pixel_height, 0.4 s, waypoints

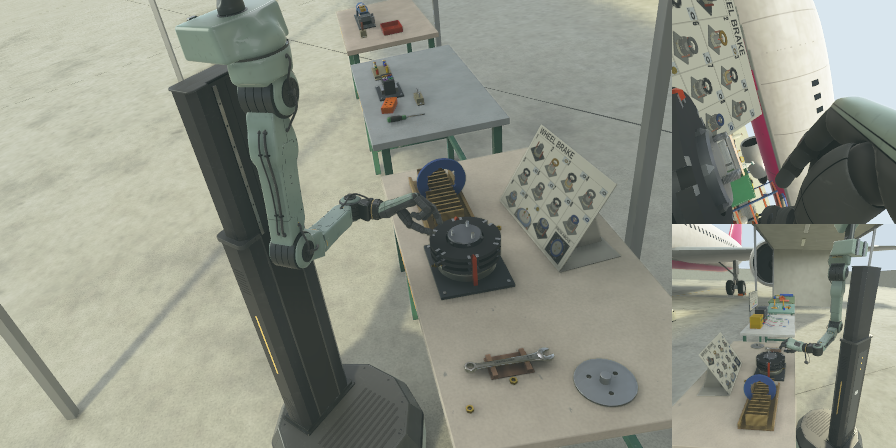R 113 969 1332, 63 51 -58, 73 -64 23, 10, tips 20 36 148, 21 77 150, 8 52 90, -13 48 80. Base. Camera 1156, -11 56 82, 98 19 0

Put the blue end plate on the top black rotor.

R439196227484491550501t500500500i500500500m500500500r500500499 B500500500
